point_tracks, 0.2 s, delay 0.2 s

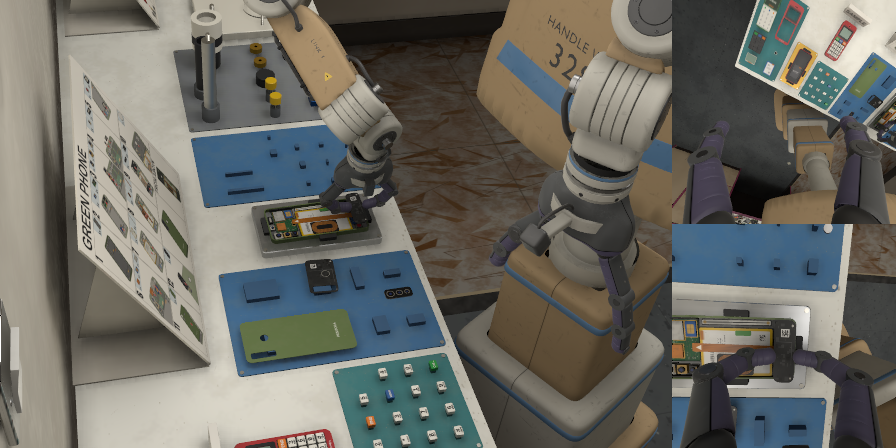R 33 -25 1569, -8 51 86, 97 -15 18, 17, tips 0 -17 130, 0 17 130. L 218 70 927, -6 72 69, -69 -53 49, 126, tips 0 75 146, 0 -74 147. Base. Camera 1096, 6 -72 -69
0: (363.0, 167.5, 1.466)
1: (344.3, 209.5, 1.565)
2: (366.1, 206.1, 1.572)
3: (0.000, -0.017, 0.130)
4: (0.000, 0.017, 0.130)
10: (587.1, 205.1, 0.844)
11: (499.7, 254.2, 0.963)
12: (620.2, 338.7, 0.891)
13: (0.000, 0.075, 0.146)
14: (0.000, -0.074, 0.147)
base: (0.000, 0.000, 0.000)

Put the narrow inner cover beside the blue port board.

0: (363.3, 167.3, 1.467)
1: (348.9, 208.4, 1.568)
2: (362.0, 206.4, 1.572)
3: (0.000, -0.013, 0.128)
4: (0.000, 0.013, 0.128)
